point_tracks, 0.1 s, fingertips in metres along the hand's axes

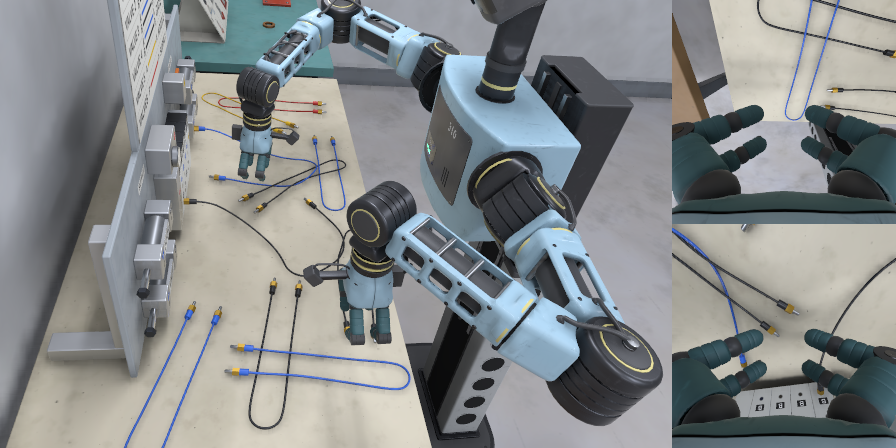R -184 -111 1250, -12 75 65, -6 64 -76, 35, tips 19 -26 110, 19 26 110, -19 26 110, -19 -26 110. L 34 154 830, -10 76 65, -13 -66 74, 36, tips 19 26 111, 19 -26 110, -19 -26 110, -19 26 110. Base. Camera 842, 11 -75 -65
0: (255.9, 128.9, 1.173)
1: (256.5, 167.5, 1.272)
2: (252.3, 181.5, 1.229)
3 thumb: (0.019, -0.026, 0.110)
4 index: (0.019, 0.026, 0.110)
5 middle: (-0.019, 0.026, 0.110)
6 ring: (-0.019, -0.026, 0.110)
10: (369.1, 269.0, 0.753)
11: (354.6, 310.4, 0.851)
12: (360.7, 339.5, 0.809)
13 thumb: (0.019, 0.026, 0.111)
14 index: (0.019, -0.026, 0.110)
15 middle: (-0.019, -0.026, 0.110)
16 ring: (-0.019, 0.026, 0.110)
base: (0.000, 0.000, 0.000)

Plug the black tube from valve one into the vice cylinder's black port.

0: (281.3, 121.2, 1.206)
1: (284.7, 160.1, 1.304)
2: (273.8, 171.9, 1.264)
3 thumb: (0.019, -0.027, 0.111)
5 middle: (-0.019, 0.026, 0.111)
10: (368.9, 269.2, 0.752)
11: (354.4, 310.4, 0.851)
12: (360.4, 339.7, 0.809)
13 thumb: (0.019, 0.026, 0.110)
